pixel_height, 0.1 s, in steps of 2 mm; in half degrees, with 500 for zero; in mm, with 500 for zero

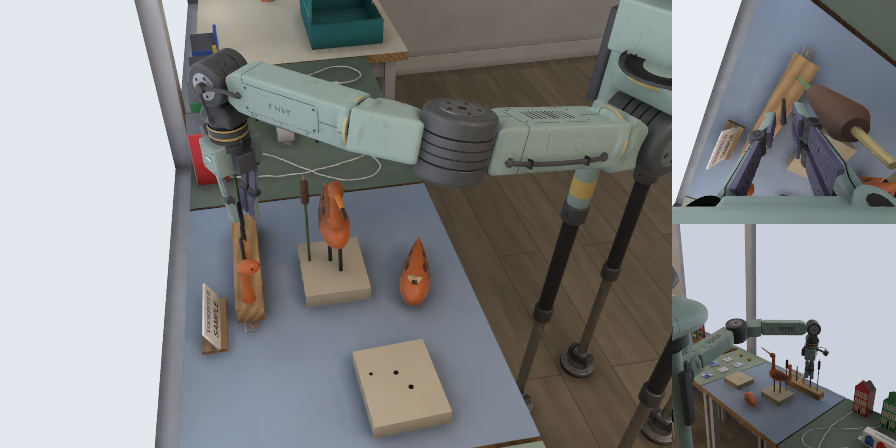R -182 649 813, 0 100 -1, 78 0 63, 20. Camera 1522, -2 65 76, 100 3 0

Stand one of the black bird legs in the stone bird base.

R240207437500500500480
